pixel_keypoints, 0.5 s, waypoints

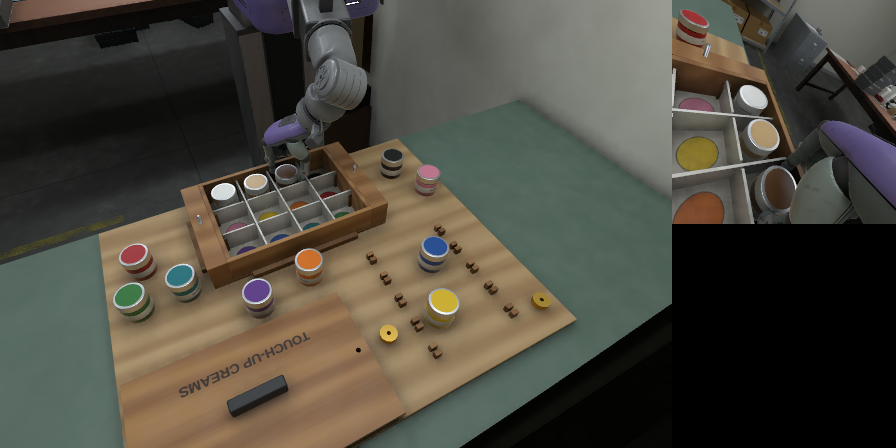R -101 -106 780, 0 66 75, -95 -24 22, 24, tips 15 15 122, 14 77 123, 7 32 70, -8 29 64, -18 31 57. Base. Camera 1384, 0 -66 -75

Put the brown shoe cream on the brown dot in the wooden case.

R442331481462415482436406485t500493500i500506500m499504516r500502510l500500511 B500500500
